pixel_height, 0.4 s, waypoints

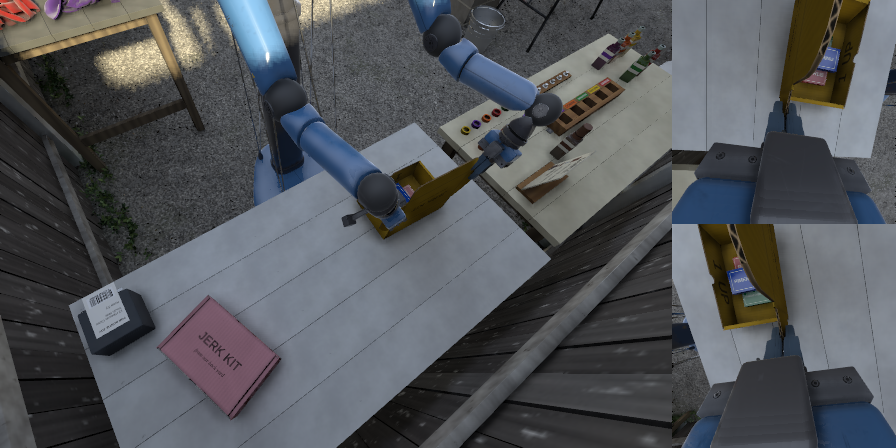R 200 702 367, 36 90 24, 52 2 -86, 6. L 448 703 516, -39 90 -21, -51 -2 86, 6. Base. Camera 893, 7 90 43, 100 -8 0

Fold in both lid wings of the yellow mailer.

R389214190499514499495 L469171190500486499494 B500500500
